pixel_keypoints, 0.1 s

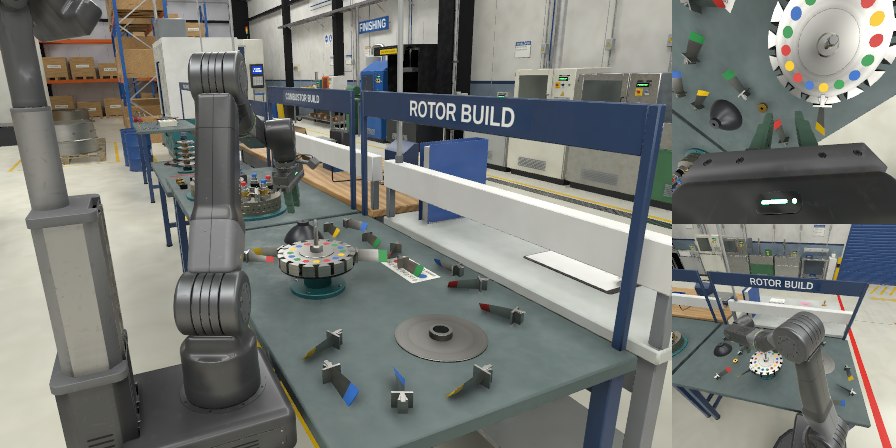R -123 -53 1436, 10 85 52, -33 52 -79, 30. Base. Camera 593, -3 -96 -29

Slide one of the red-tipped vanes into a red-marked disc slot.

R470411531478459529473472530 B500500500
